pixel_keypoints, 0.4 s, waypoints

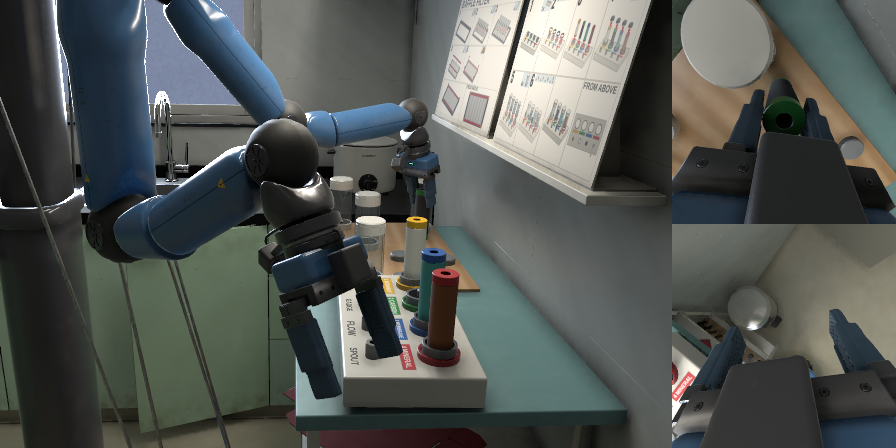R 22 140 611, 35 94 -3, -63 21 -75, 94. L 219 -62 1536, 17 88 44, 66 23 -72, 42. Base. Camera 486, 2 -96 -28

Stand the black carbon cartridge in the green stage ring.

R480539500 L580395500593464503578458496 B500500500
